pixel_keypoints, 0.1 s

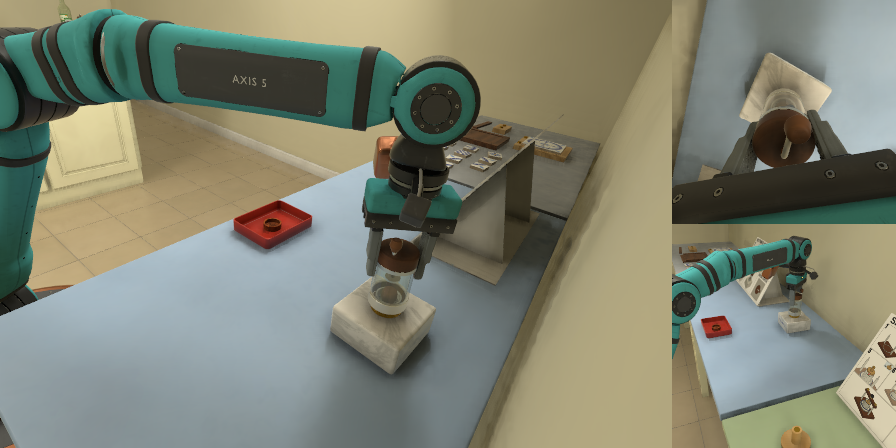R 82 59 495, -11 86 51, -99 -8 -8, 55. Camera 423, 10 -86 -51

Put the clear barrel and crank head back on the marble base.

R575451507579568505534564507
